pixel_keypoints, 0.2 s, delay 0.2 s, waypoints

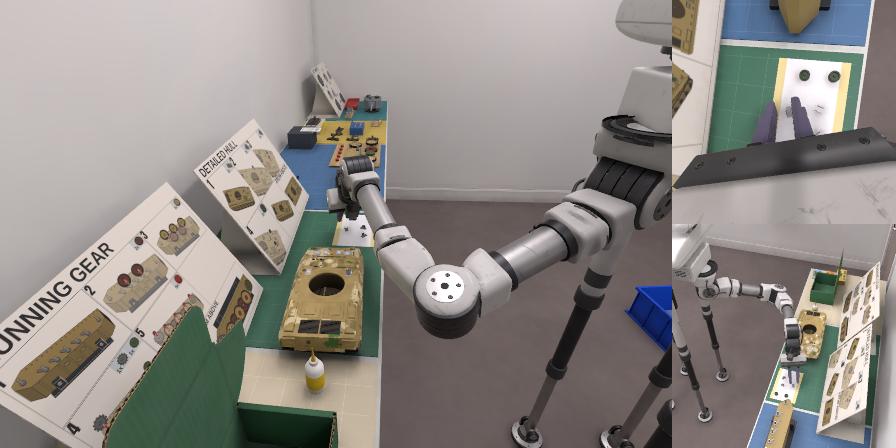R 25 -22 995, -9 43 90, 98 -13 16, 21. Camera 528, -4 -86 -50

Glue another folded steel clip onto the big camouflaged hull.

R515466510
